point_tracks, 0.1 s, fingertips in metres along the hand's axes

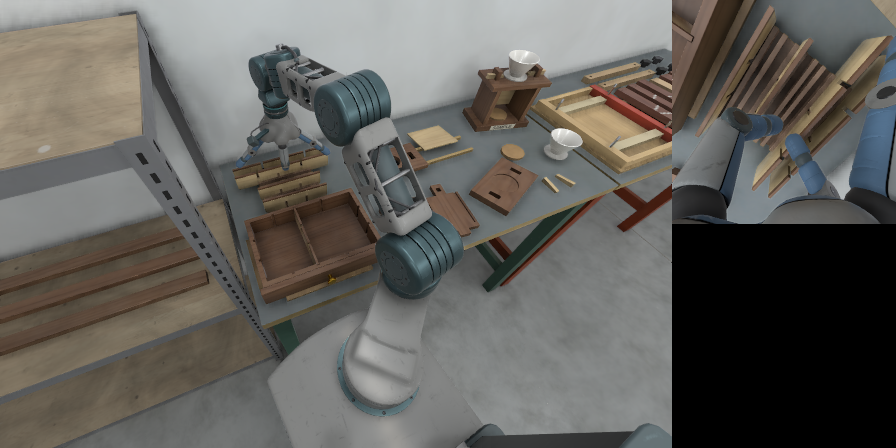R -149 -180 864, -2 59 80, -23 -78 58, 11, tips 0 -15 157, 124 0 139, 0 15 157, -124 0 138. Base. Head -30 54. Camera 1548, 0 -59 -81
0: (277.8, 125.0, 0.768)
1: (284.3, 164.3, 0.855)
2: (282.9, 157.0, 0.874)
3 thumb: (0.000, -0.015, 0.157)
4 index: (0.124, 0.000, 0.139)
5 middle: (0.000, 0.015, 0.157)
6 ring: (-0.124, 0.000, 0.138)
base: (0.000, 0.000, 0.000)
head: (-0.526, 0.944)

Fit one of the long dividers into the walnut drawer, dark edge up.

0: (275.2, 121.7, 0.789)
1: (282.9, 159.8, 0.879)
2: (280.1, 153.0, 0.896)
3 thumb: (0.000, -0.014, 0.157)
4 index: (0.124, 0.000, 0.138)
